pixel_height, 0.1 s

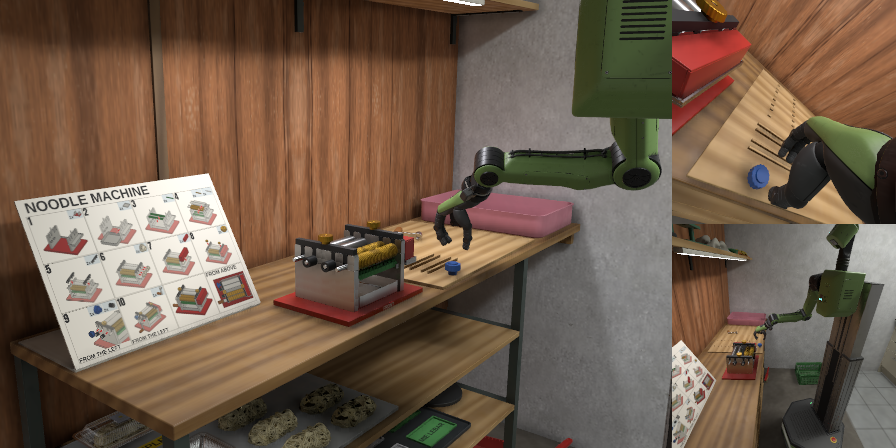R 283 379 1505, 16 97 16, -64 -2 77, 43, tips 15 18 124, 23 76 125, 7 76 125, -10 40 66. Base. Camera 469, 0 22 98, 100 0 0

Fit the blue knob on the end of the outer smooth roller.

R453252064497498500501t500500500i500499500m500500500r500500500 B500500500
